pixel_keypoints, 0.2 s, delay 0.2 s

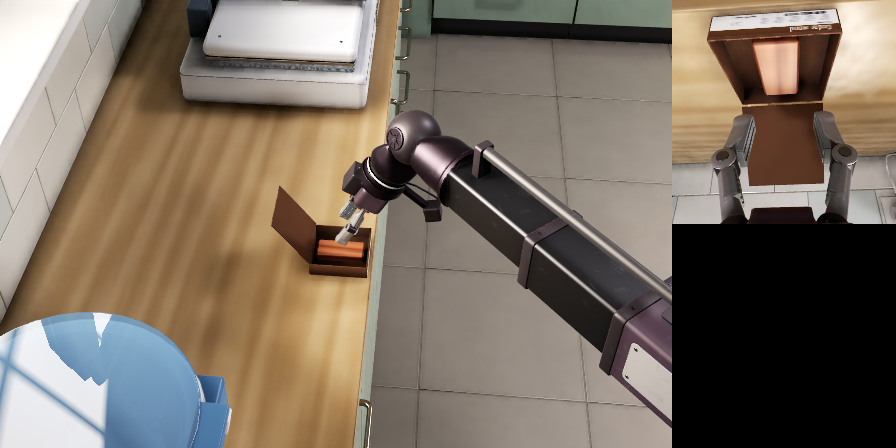R 13 2 1401, -46 60 66, -11 70 -71, 42. Camera 1057, -2 -71 -70

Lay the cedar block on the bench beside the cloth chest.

R548433507510488506506532506
